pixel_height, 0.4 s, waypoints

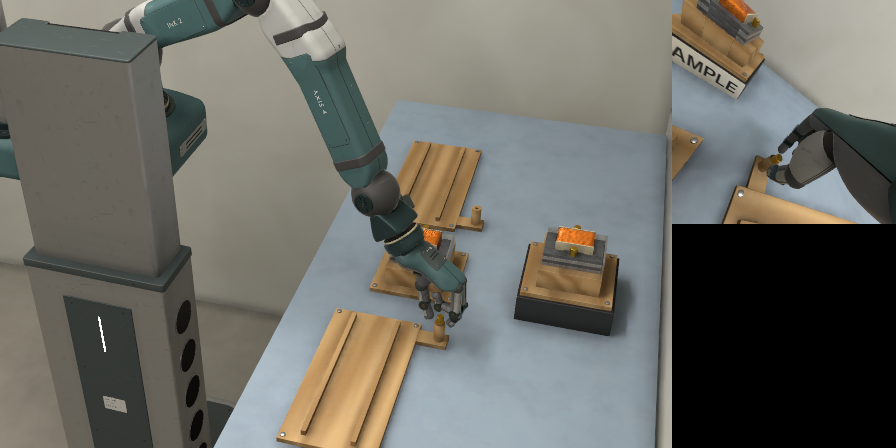R 165 1022 1213, 1 100 -1, 85 -2 -53, 12, tips 15 28 124, 16 66 125, 7 44 74. Base. Camera 1082, 0 57 82, 100 0 0

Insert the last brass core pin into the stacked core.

R439315059500500500493t500505500i500496500m500500500 B500500500
